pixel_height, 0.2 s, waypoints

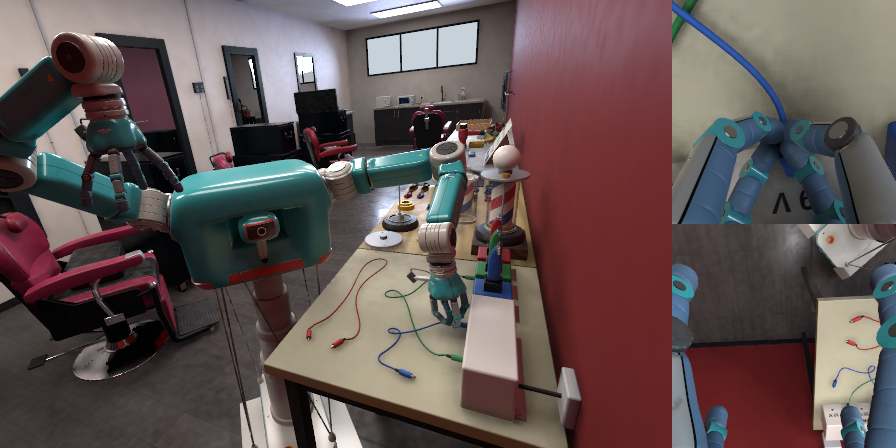R -370 135 569, 0 100 0, 95 0 31, 126, tips 0 -73 123, 72 0 123, 0 72 123, -72 0 123. L 229 537 663, 15 98 -12, -8 13 99, 6, tips 0 7 122, 8 0 121, 0 -12 122, -6 0 120. Base. Camera 574, -4 37 93, 100 9 0

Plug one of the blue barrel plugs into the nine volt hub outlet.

R134193438500500500500 L452319037499499498494t500493496i487500493m500515491r509500494 B500500500
